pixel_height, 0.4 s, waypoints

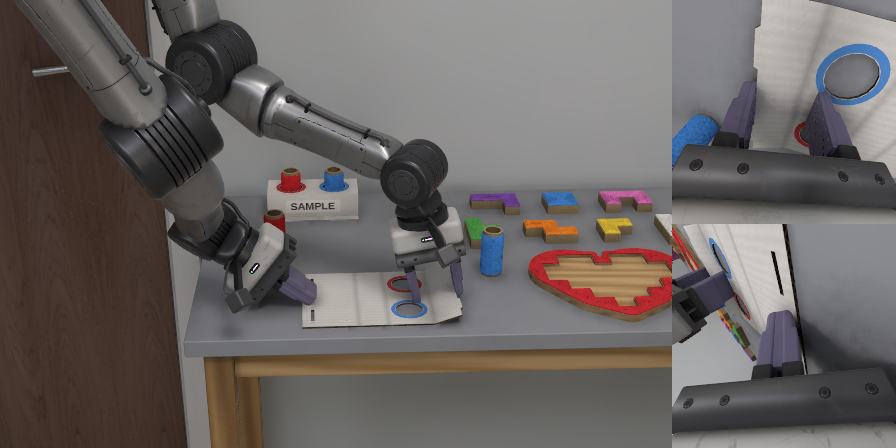R -51 670 1208, 79 61 2, -61 79 -2, 0. L 131 665 1213, 19 98 1, -98 19 -3, 48. Base. Camera 685, -1 42 91, 100 1 0

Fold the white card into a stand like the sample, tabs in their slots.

R306295008500500501501 L435284020500500496505 B500500500
